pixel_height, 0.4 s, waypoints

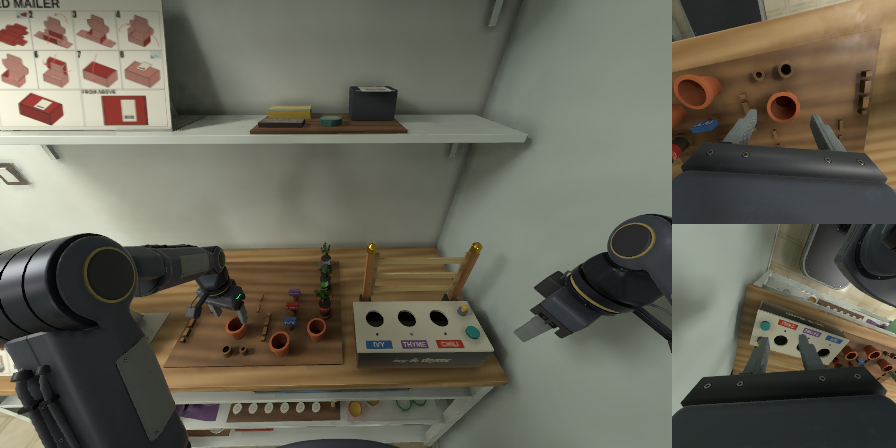R 355 388 219, -7 99 15, -90 0 -44, 41. L -312 609 380, 0 100 -1, -97 1 25, 77. Base. Camera 720, 0 59 81, 100 0 0

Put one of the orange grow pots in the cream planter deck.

R531326332 L234323066 B500500500
